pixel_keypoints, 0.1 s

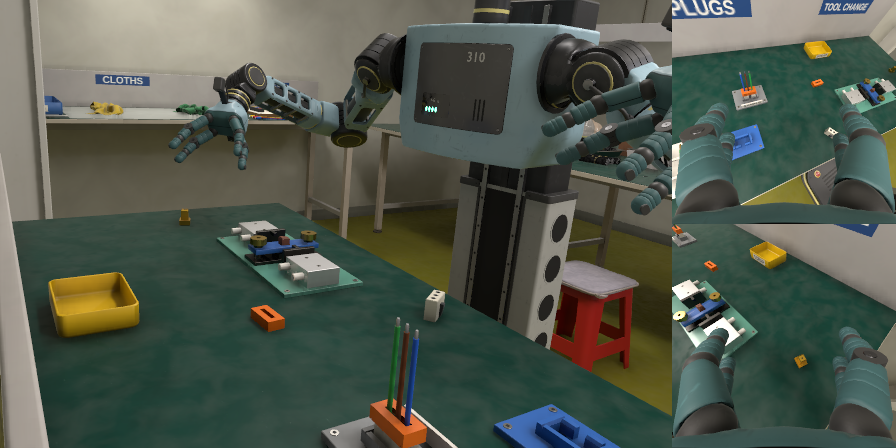R -245 -135 1111, -24 76 -60, -97 -13 22, 112, tips 19 -66 131, 19 66 131, -19 66 131, -19 -66 131. L 242 -59 535, -83 54 12, -13 -41 90, 112, tips 19 66 131, 19 -66 131, -19 -66 131, -19 66 131. Base. Camera 319, 6 -96 -27

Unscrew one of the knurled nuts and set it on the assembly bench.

R394334500t500500500i500500500m500500500r500500500 L846320507699389518758465526 B500500500
